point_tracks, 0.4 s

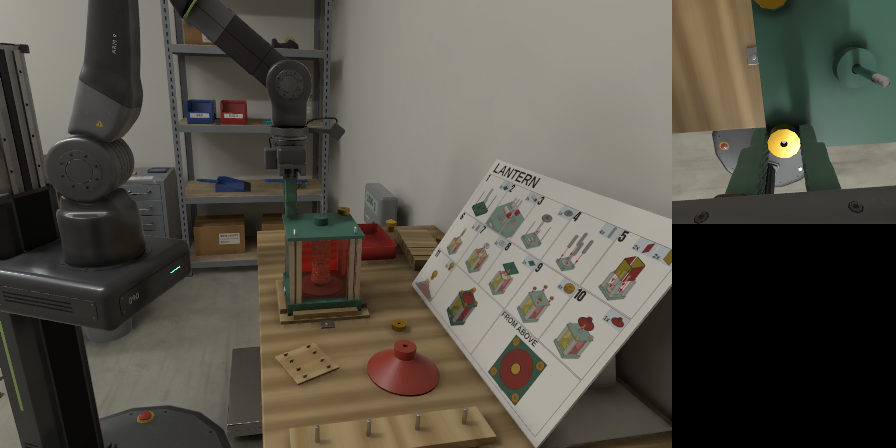R -87 -31 810, -3 95 32, 19 32 -93, 24. Base. Camera 406, 3 -95 -32
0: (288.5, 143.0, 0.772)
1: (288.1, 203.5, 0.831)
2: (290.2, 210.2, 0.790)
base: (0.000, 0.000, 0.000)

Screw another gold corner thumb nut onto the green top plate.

0: (289.0, 144.1, 0.772)
1: (296.1, 206.0, 0.824)
2: (282.8, 209.8, 0.798)
